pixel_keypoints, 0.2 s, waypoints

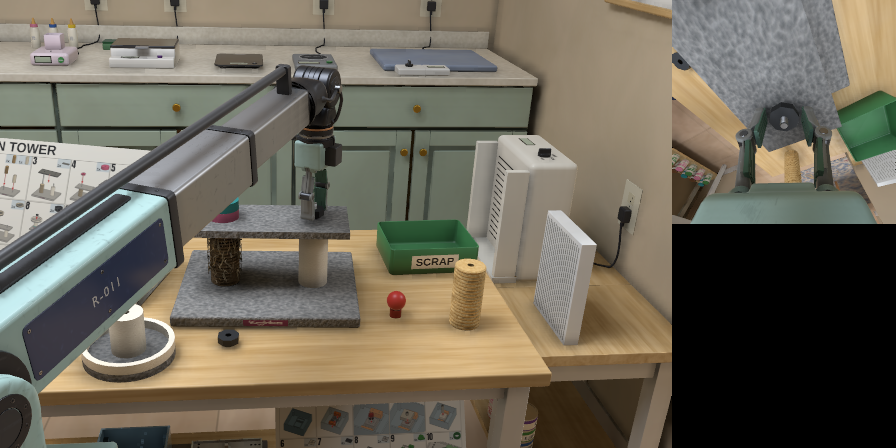R -41 -31 1350, -3 92 39, 39 -35 85, 45. Base. Camera 1405, 3 -92 -39

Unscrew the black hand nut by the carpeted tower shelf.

R479382500463478508492469492 B500500500
